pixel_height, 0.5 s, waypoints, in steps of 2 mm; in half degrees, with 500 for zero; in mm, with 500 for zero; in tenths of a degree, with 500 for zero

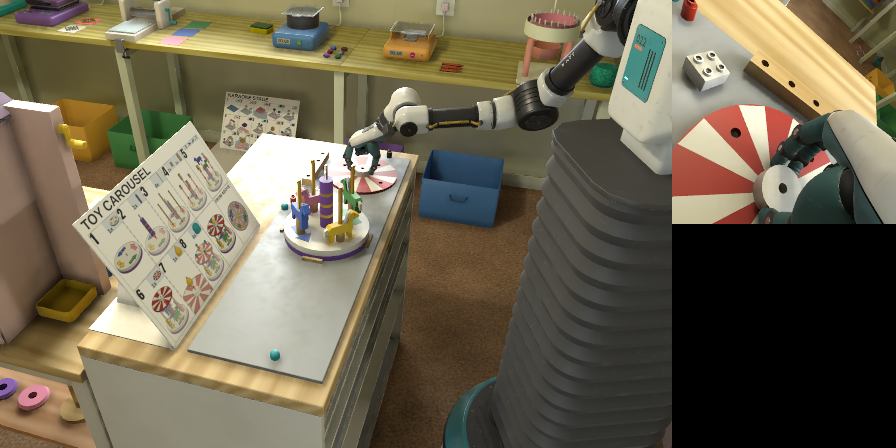R 72 820 1412, 0 100 -1, -95 0 30, 33, tips 15 21 124, 24 69 125, 6 69 125, -10 40 59, -21 40 54. Base. Camera 1652, 0 58 81, 100 0 0

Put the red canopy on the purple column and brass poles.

R361166419500500500486t502521494i498489497m500489496r500502497l500501498 B500500500
